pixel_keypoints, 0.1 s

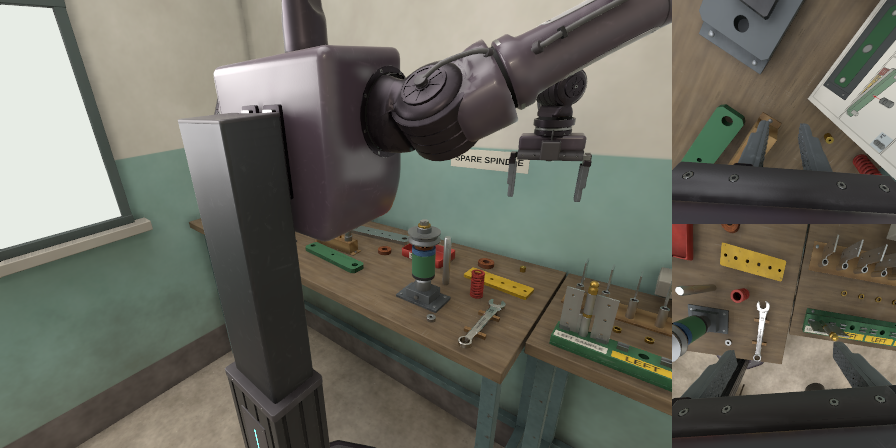R 437 -66 722, 7 93 37, 87 12 -48, 110. L -106 -58 1340, 7 92 38, 27 -38 88, 33. Base. Camera 561, -8 -92 -37

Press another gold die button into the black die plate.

R713365499670448500741456500 L483431486487473487484480486 B500500500
